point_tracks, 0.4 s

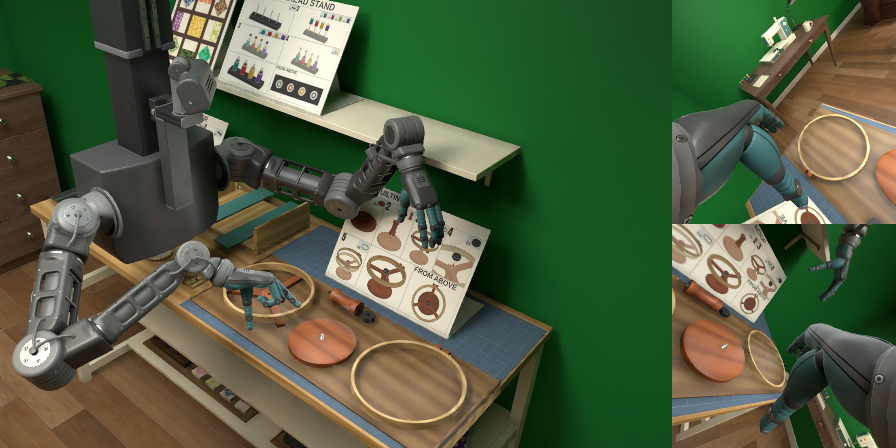R -141 204 1454, 40 90 19, 91 -42 5, 72, tips 15 -12 123, 16 106 124, 6 44 75, -10 40 66. L 178 14 1462, -3 86 51, -42 -47 78, 96, tips 15 12 123, 21 -106 124, 4 -106 125, -13 -107 122. Base. Camera 1098, 3 -86 -51
0: (249.9, 266.3, 1.432)
1: (253.8, 321.8, 1.452)
2: (291.0, 304.6, 1.457)
3: (0.015, -0.012, 0.123)
4: (0.016, 0.106, 0.124)
5: (0.006, 0.044, 0.075)
6: (-0.010, 0.040, 0.066)
10: (418.0, 182.1, 1.401)
11: (400.4, 217.3, 1.507)
12: (426.6, 241.8, 1.417)
13: (0.015, 0.012, 0.123)
14: (0.021, -0.106, 0.124)
15: (0.004, -0.106, 0.125)
16: (-0.013, -0.107, 0.122)
base: (0.000, 0.000, 0.000)

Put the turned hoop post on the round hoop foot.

0: (244.2, 271.0, 1.440)
1: (240.4, 325.3, 1.465)
2: (279.2, 313.5, 1.470)
6: (-0.010, 0.040, 0.067)
10: (418.0, 182.2, 1.401)
11: (400.4, 217.3, 1.507)
12: (426.6, 241.9, 1.417)
